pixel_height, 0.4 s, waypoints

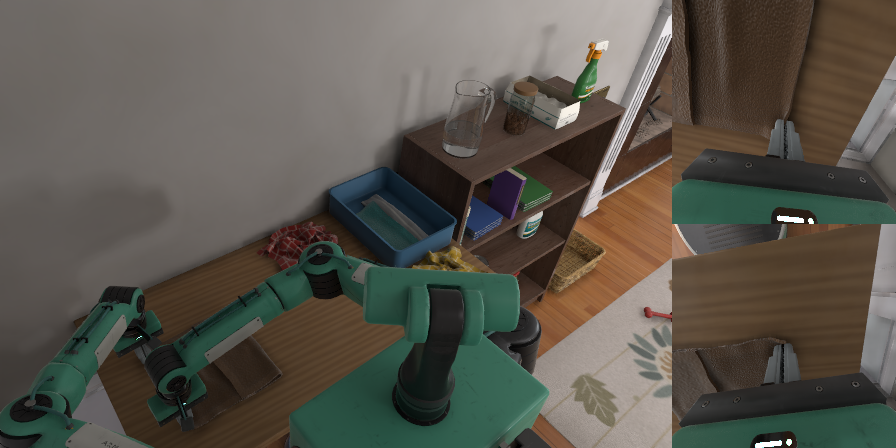R -287 1139 619, 2 100 2, -78 3 -62, 3. L -419 1138 784, 3 100 4, -78 5 -62, 2. Base. Camera 1158, 3 66 75, 100 -4 0

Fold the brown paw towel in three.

R187414034501499499497 L145351034499500499498 B500500500
